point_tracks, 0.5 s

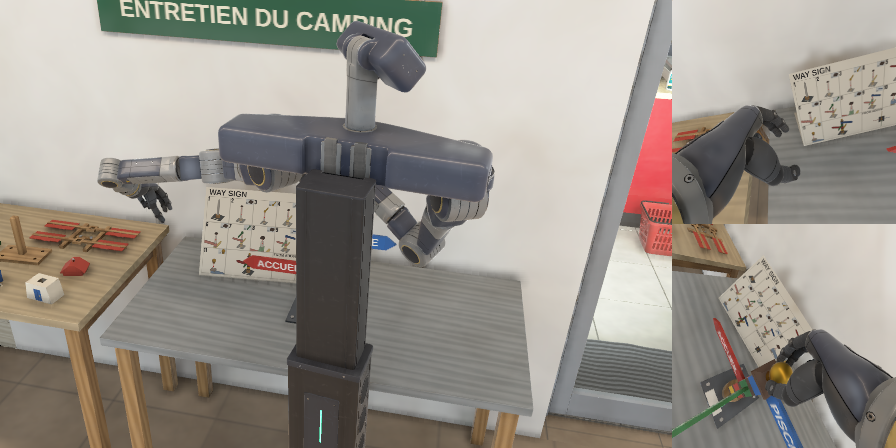R -54 -33 1822, -3 87 49, -40 -46 79, 32, tips 23 21 124, 24 67 125, 5 68 125, -10 43 56, -22 41 51. L -522 -34 1903, 40 80 46, 4 48 -88, 56, tips 15 -12 125, 24 -82 125, 6 -83 125, -10 -40 66, -21 -40 59. Base. Camera 1938, 3 -88 -48
0: (317.1, 174.1, 1.763)
1: (319.8, 215.7, 1.801)
2: (313.0, 207.8, 1.842)
3: (0.023, 0.021, 0.124)
4: (0.024, 0.067, 0.125)
5: (0.005, 0.068, 0.125)
6: (-0.010, 0.043, 0.056)
7: (-0.022, 0.041, 0.051)
10: (141.9, 179.0, 1.849)
11: (160.5, 217.6, 1.870)
12: (165.6, 206.0, 1.936)
13: (0.015, -0.012, 0.125)
14: (0.024, -0.082, 0.125)
15: (0.006, -0.083, 0.125)
16: (-0.010, -0.040, 0.066)
17: (-0.021, -0.040, 0.059)
base: (0.000, 0.000, 0.000)

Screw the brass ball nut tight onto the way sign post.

0: (317.5, 172.0, 1.760)
1: (322.9, 216.9, 1.781)
2: (311.0, 203.1, 1.855)
3: (0.017, 0.003, 0.124)
4: (0.024, 0.092, 0.125)
5: (0.006, 0.089, 0.125)
6: (-0.010, 0.039, 0.062)
7: (-0.022, 0.039, 0.056)
10: (142.0, 178.9, 1.848)
11: (160.6, 217.6, 1.870)
12: (165.7, 206.0, 1.936)
14: (0.024, -0.083, 0.125)
15: (0.006, -0.082, 0.125)
17: (-0.021, -0.039, 0.059)
